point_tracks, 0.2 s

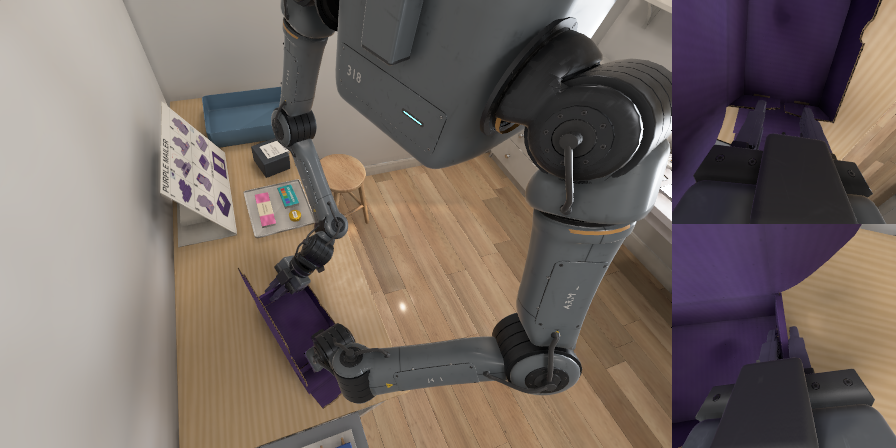R -186 203 928, -66 64 40, -57 -77 29, 17. L -36 332 811, -16 43 89, 81 -45 37, 50. Base. Camera 930, 6 -58 -81
0: (296.6, 268.6, 0.880)
1: (275.1, 297.4, 0.923)
2: (268.7, 286.9, 0.934)
10: (327.6, 348.5, 0.704)
11: (332.2, 343.9, 0.824)
12: (309.4, 360.4, 0.798)
base: (0.000, 0.000, 0.000)

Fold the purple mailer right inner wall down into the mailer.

0: (296.8, 269.8, 0.887)
1: (274.7, 296.9, 0.932)
2: (270.1, 289.2, 0.940)
10: (328.5, 348.8, 0.709)
11: (333.2, 344.1, 0.828)
12: (310.5, 360.7, 0.803)
